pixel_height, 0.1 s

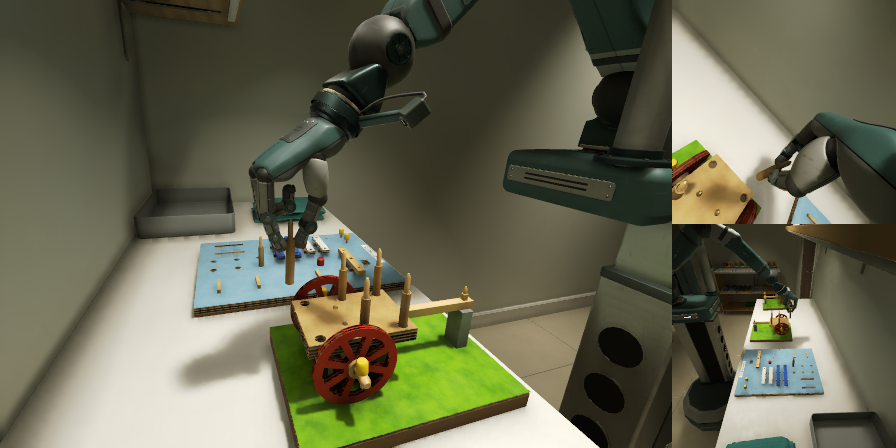R -48 136 362, 0 100 1, -91 0 -42, 2, tips 15 34 124, 16 57 125, 7 45 63. Base. Camera 326, 1 30 95, 100 -5 0

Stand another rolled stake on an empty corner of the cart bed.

R310259184500492500498t502507498i501493498m500500500 B500500500
